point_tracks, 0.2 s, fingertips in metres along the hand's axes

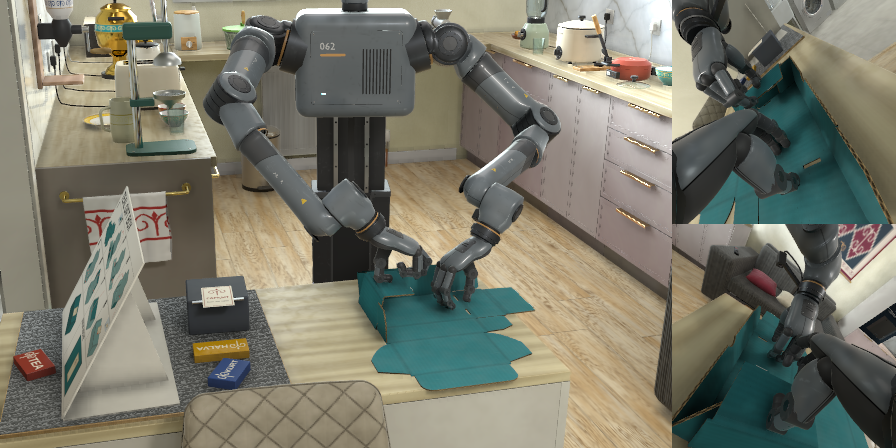R 139 121 1825, 8 94 34, 100 -9 3, 26, tips 19 18 107, 27 77 109, 6 44 75, -13 40 67. L 254 157 1875, 3 96 28, 91 -14 38, 38, tips 17 -19 124, 26 -74 125, 6 -73 124, -15 -73 121. Base. Camera 1686, 0 -94 -34
0: (399.2, 227.1, 1.784)
1: (391.2, 282.3, 1.825)
2: (413.1, 280.2, 1.826)
3 thumb: (0.019, 0.018, 0.107)
4 index: (0.027, 0.077, 0.109)
5 middle: (0.006, 0.044, 0.075)
6 ring: (-0.013, 0.040, 0.067)
10: (454.7, 242.8, 1.842)
11: (465.9, 294.3, 1.886)
12: (442.2, 298.9, 1.864)
13 thumb: (0.017, -0.019, 0.124)
14 index: (0.026, -0.074, 0.125)
15 middle: (0.006, -0.073, 0.124)
16 ring: (-0.015, -0.073, 0.121)
base: (0.000, 0.000, 0.000)

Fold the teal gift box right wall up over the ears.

0: (398.3, 234.3, 1.785)
1: (390.0, 289.4, 1.826)
2: (413.8, 286.7, 1.828)
3 thumb: (0.016, 0.014, 0.109)
10: (454.4, 247.3, 1.840)
11: (466.9, 298.0, 1.887)
12: (441.1, 303.4, 1.863)
13 thumb: (0.017, -0.020, 0.124)
14 index: (0.027, -0.087, 0.126)
15 middle: (0.006, -0.072, 0.124)
16 ring: (-0.015, -0.074, 0.121)
